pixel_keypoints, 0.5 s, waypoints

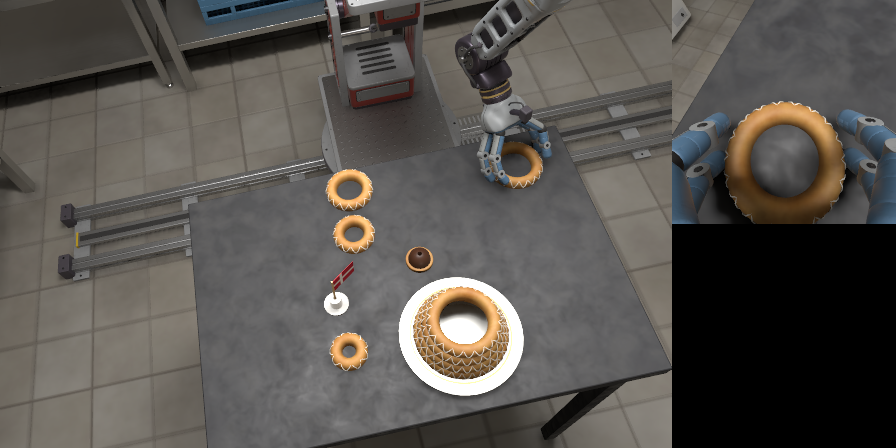R 380 -125 1236, 41 83 38, -85 50 -18, 91, tips 18 -53 147, 18 53 147, -18 61 145, -18 -61 145. Camera 1075, -10 -49 -87

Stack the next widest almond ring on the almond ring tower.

R664326490704385491659425490t500499500i500501500m500478501r500523501
